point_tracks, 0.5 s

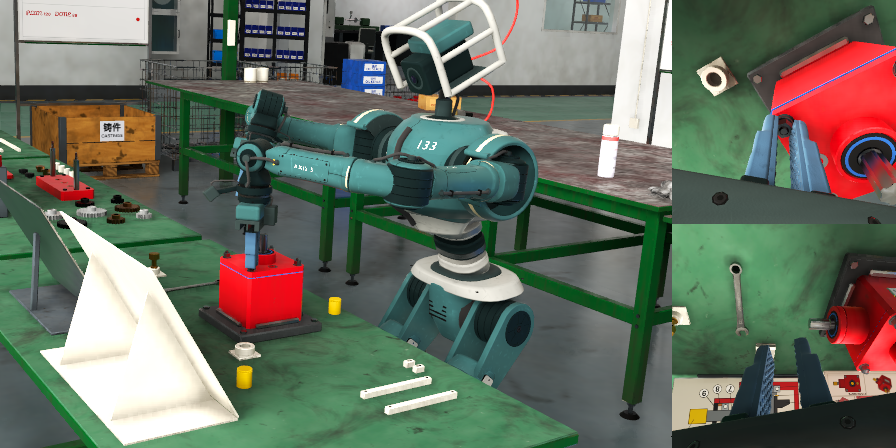R -204 -70 2099, -25 97 -6, 80 17 -58, 20. L -166 72 1823, -6 97 23, 12 -22 97, 12. Base. Camera 654, 6 -97 -23
0: (258.2, 141.2, 2.106)
1: (238.2, 190.8, 2.111)
2: (251.3, 193.5, 2.088)
10: (253.1, 200.0, 1.796)
11: (252.5, 257.6, 1.839)
12: (249.1, 261.8, 1.808)
base: (0.000, 0.000, 0.000)

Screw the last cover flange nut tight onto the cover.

0: (258.3, 141.2, 2.106)
1: (238.2, 190.7, 2.111)
2: (251.3, 193.5, 2.088)
10: (253.0, 199.9, 1.796)
11: (250.9, 256.4, 1.846)
12: (250.8, 262.8, 1.801)
